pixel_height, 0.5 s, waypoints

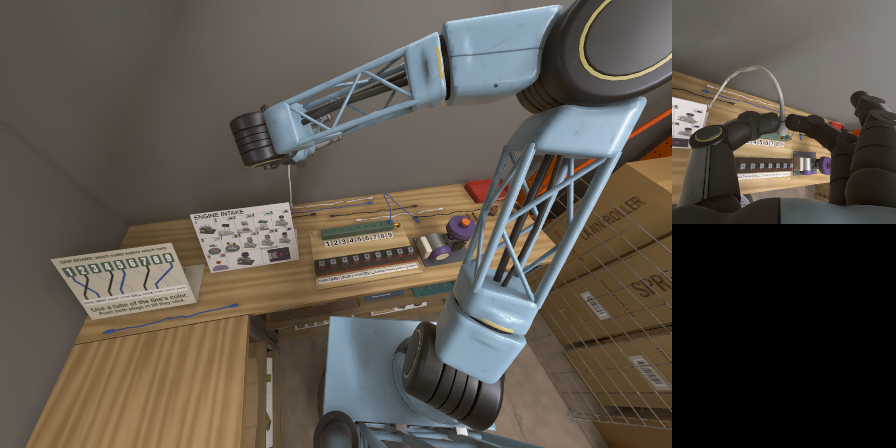R -88 397 595, 20 57 80, 83 -53 17, 5, tips 0 -17 158, 30 95 176, 0 11 161, -30 94 176. Base. Head 3 53. Camera 1005, 0 80 60, 100 0 0

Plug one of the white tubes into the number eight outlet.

R310140569517483432495t500517490m500474482r500501500 B500500500
